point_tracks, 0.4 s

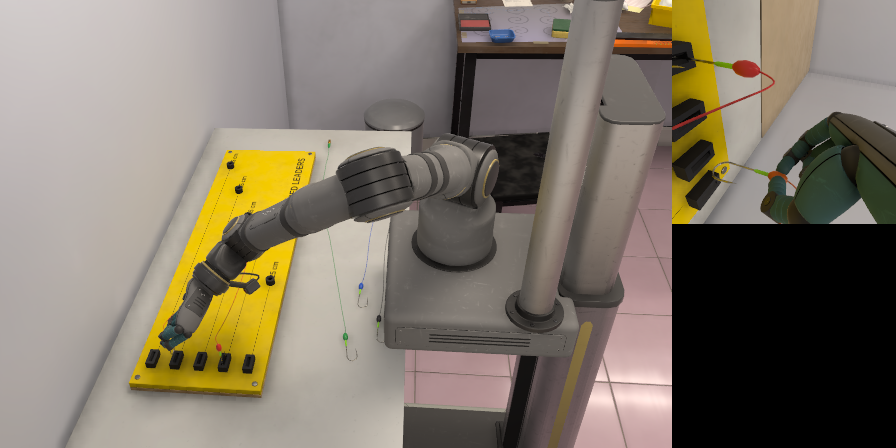R -289 189 1120, -73 50 47, -10 60 -79, 0, tips 15 29 91, 15 46 92, 6 37 53. Base. Camera 935, -4 -78 -63
0: (208.6, 304.1, 1.064)
1: (164.3, 331.5, 1.127)
2: (160.7, 340.3, 1.112)
3: (0.015, 0.029, 0.091)
4: (0.015, 0.046, 0.092)
5: (0.006, 0.037, 0.053)
base: (0.000, 0.000, 0.000)

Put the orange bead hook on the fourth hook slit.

0: (210.1, 303.4, 1.076)
1: (165.3, 334.4, 1.134)
2: (162.5, 343.2, 1.118)
3: (0.015, 0.035, 0.088)
4: (0.016, 0.041, 0.090)
5: (0.006, 0.037, 0.054)
